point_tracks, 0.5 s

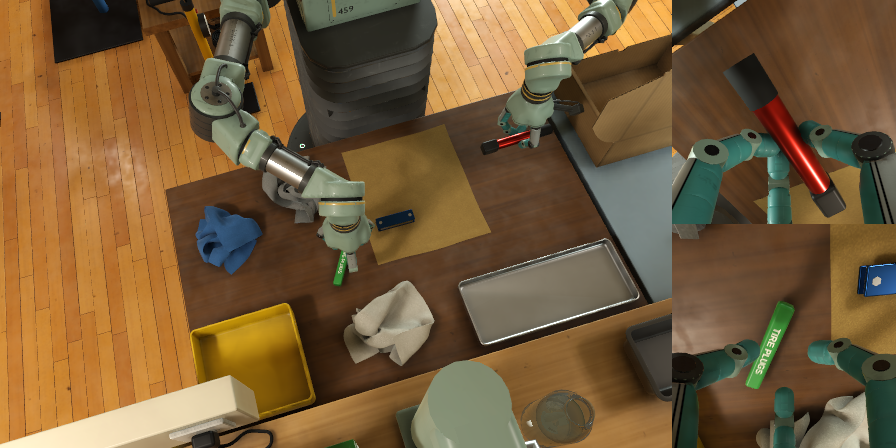R 28 54 1181, 8 41 91, 93 29 -21, 46, tips 0 -31 147, 26 16 146, -27 16 146. L 408 -199 1247, 7 41 91, 29 86 -42, 12, tips 0 22 147, 6 -8 142, -5 -9 143. Base. Camera 1953, -7 -41 -91
0: (344.8, 225.1, 1.072)
1: (333.8, 243.7, 1.188)
2: (363.0, 253.1, 1.174)
3: (0.000, -0.031, 0.147)
4: (0.026, 0.016, 0.146)
5: (-0.027, 0.016, 0.146)
10: (531.0, 100.9, 1.138)
11: (520.8, 139.6, 1.240)
12: (514.6, 128.1, 1.254)
13: (0.000, 0.022, 0.147)
14: (0.006, -0.008, 0.142)
15: (-0.005, -0.009, 0.143)
base: (0.000, 0.000, 0.000)

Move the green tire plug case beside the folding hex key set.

0: (338.4, 229.5, 1.068)
1: (327.4, 249.2, 1.182)
2: (357.8, 255.5, 1.171)
4: (0.027, 0.016, 0.146)
10: (531.0, 100.8, 1.138)
11: (519.6, 137.3, 1.243)
12: (515.8, 130.2, 1.251)
13: (0.000, -0.002, 0.134)
14: (-0.009, 0.005, 0.129)
15: (0.011, 0.006, 0.129)
